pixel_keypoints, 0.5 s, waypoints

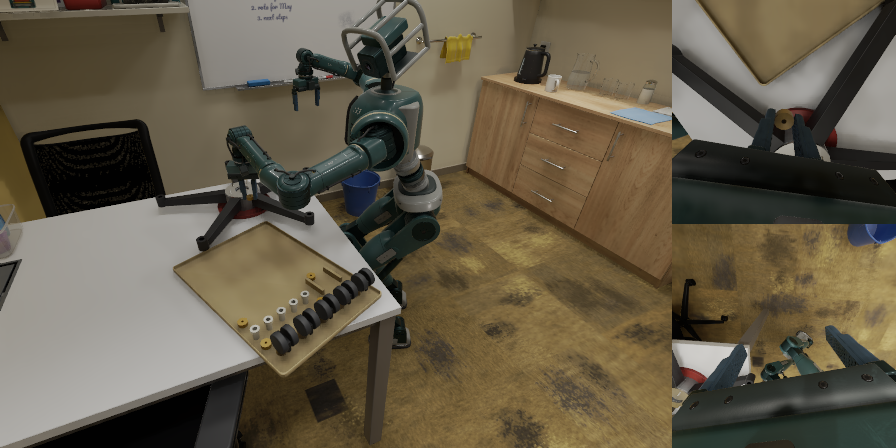R -133 -543 1704, 0 83 56, 76 -37 54, 110. L -292 -96 1265, 2 83 56, -100 1 3, 25. Base. Camera 733, -1 -83 -56

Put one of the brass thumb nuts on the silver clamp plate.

R469281500459326500481318500 L387390552388438545398435554 B500500500
